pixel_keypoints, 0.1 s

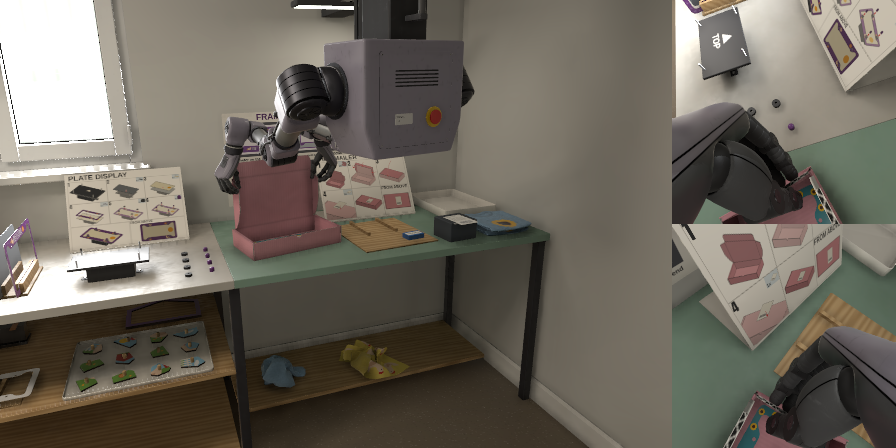R -79 -185 1962, -49 85 20, 75 30 59, 8, tips 14 33 125, 21 56 125, 5 58 125, -11 55 122, -29 52 109. L -363 -130 1799, 31 70 65, 76 -59 27, 8, tips 15 -34 126, 21 -56 125, 5 -57 125, -11 -55 122, -29 -52 110. Base. Camera 610, -2 -96 -29

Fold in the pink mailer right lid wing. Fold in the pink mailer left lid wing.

R494387506476425498484430505t501493499i501513499m500509500r499513500l498511500 L381405503403440499392450499t500507499i501488500m500491500r499486499l497487500 B500500500
